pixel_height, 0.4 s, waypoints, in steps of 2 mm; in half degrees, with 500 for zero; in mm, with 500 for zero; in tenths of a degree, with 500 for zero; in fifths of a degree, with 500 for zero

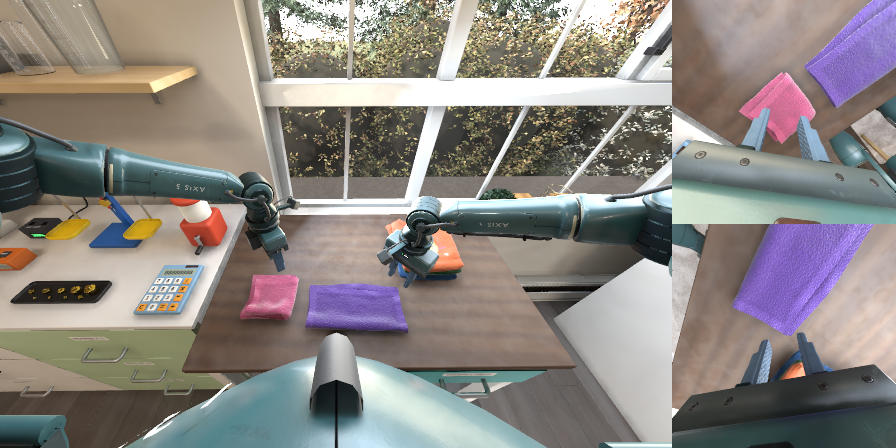R 165 495 329, -4 100 -1, -71 -3 71, 37. L -153 462 357, 4 100 -5, 57 -6 -82, 39. Base. Head 0 43. Camera 1377, 0 68 73, 100 0 0

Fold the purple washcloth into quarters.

R401282442502451498502 L253263462504463505503 B500500500
